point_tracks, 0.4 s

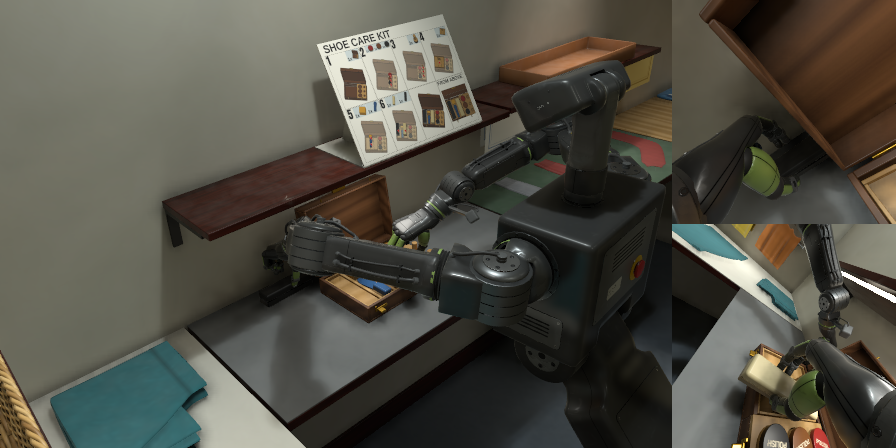R 166 94 1479, -19 88 43, -89 2 -45, 35, tips 15 21 124, 24 70 125, 6 71 125, -10 42 56, -22 41 51. L -127 131 1549, -2 82 57, 64 44 -62, 50, tips 15 -14 124, 24 -79 125, 7 -80 125, -10 -40 66, -21 -39 60. Base. Camera 913, -6 -87 -48
0: (415.4, 217.9, 1.427)
1: (412.5, 261.0, 1.491)
2: (393.6, 262.2, 1.466)
3: (0.015, 0.021, 0.124)
4: (0.024, 0.070, 0.125)
5: (0.006, 0.071, 0.125)
6: (-0.010, 0.042, 0.056)
7: (-0.022, 0.041, 0.051)
10: (283.8, 236.2, 1.481)
11: (293.4, 281.3, 1.527)
12: (277.1, 267.7, 1.571)
13: (0.015, -0.014, 0.124)
14: (0.024, -0.079, 0.125)
15: (0.007, -0.080, 0.125)
16: (-0.010, -0.040, 0.066)
17: (-0.021, -0.039, 0.060)
base: (0.000, 0.000, 0.000)

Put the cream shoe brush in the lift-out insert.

0: (405.0, 214.7, 1.453)
1: (400.3, 257.4, 1.513)
2: (388.3, 259.7, 1.490)
3: (0.017, 0.040, 0.119)
4: (0.023, 0.060, 0.123)
5: (0.006, 0.062, 0.122)
7: (-0.021, 0.041, 0.052)
10: (283.7, 236.2, 1.481)
11: (293.4, 281.3, 1.527)
12: (277.0, 267.6, 1.571)
14: (0.024, -0.080, 0.125)
15: (0.007, -0.080, 0.126)
